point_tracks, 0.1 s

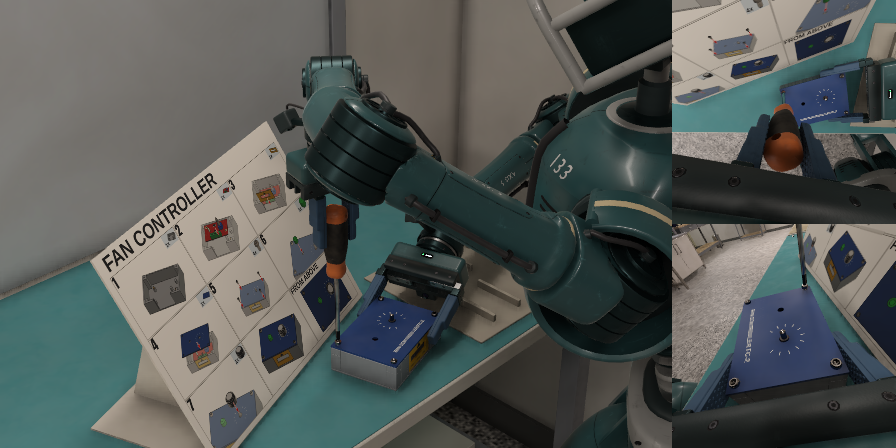R 89 140 1579, -45 75 -49, -87 -23 44, 100. L -2 12 1437, 1 87 49, 86 -27 44, 33. Base. Camera 1783, -2 -87 -49
0: (432.5, 257.6, 1.639)
1: (436.6, 334.0, 1.553)
2: (360.6, 311.1, 1.606)
10: (332.0, 147.8, 1.378)
11: (351.0, 226.7, 1.448)
12: (315.8, 237.8, 1.425)
base: (0.000, 0.000, 0.000)

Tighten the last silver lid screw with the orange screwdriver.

0: (432.6, 257.6, 1.638)
1: (433.5, 332.9, 1.555)
2: (363.8, 312.0, 1.603)
10: (332.4, 147.5, 1.377)
11: (336.9, 228.9, 1.444)
12: (329.2, 235.6, 1.429)
